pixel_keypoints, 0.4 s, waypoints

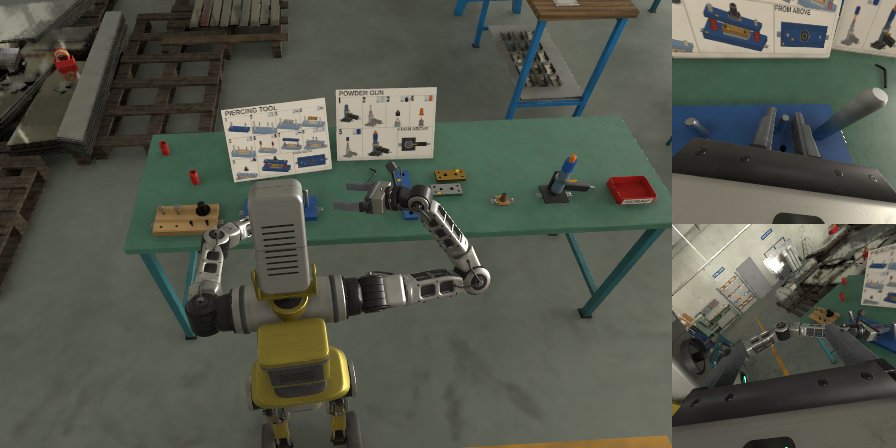R 24 -78 1350, -95 -6 31, 31 -47 83, 110. L -174 -95 1935, 18 -32 93, 98 16 -14, 24. Base. Camera 1518, -1 -61 -79

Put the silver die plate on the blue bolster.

R550459500 L442473459457461462445459462
